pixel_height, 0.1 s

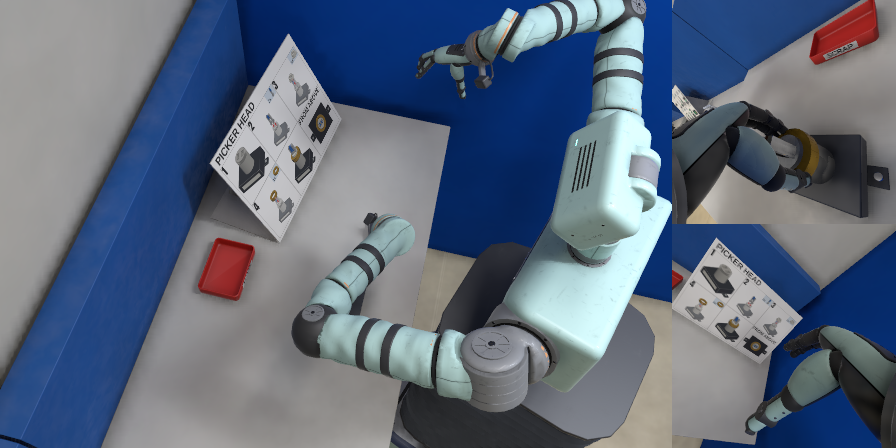R 241 974 875, 0 100 0, -83 0 56, 81, tips 13 -10 103, 18 89 104, 3 90 105. L 56 1300 568, -1 100 0, 86 0 51, 51, tips 12 -8 105, 17 -71 105, 3 -72 105. Base. Camera 1397, 2 87 49, 100 -3 0

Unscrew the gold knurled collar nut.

R440083423 L343285097500488500486t501490499i500506500m500504499 B500500500
